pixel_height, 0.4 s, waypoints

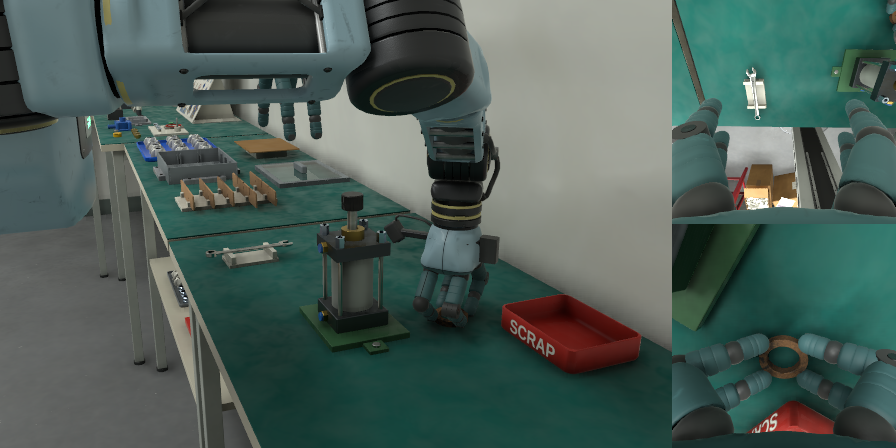R 143 364 754, 0 100 0, 48 0 88, 22, tips 19 -19 108, 19 19 108, -19 19 108, -19 -19 108. L -68 133 925, 0 100 0, 37 0 -93, 112, tips 18 66 131, 19 -66 131, -19 -66 131, -19 66 131. Base. Camera 359, 0 29 96, 100 1 0

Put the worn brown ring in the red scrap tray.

R452302025500500500484t500502498i500496498m500495497r500504498 L287122226i500500500m500500500 B500500500
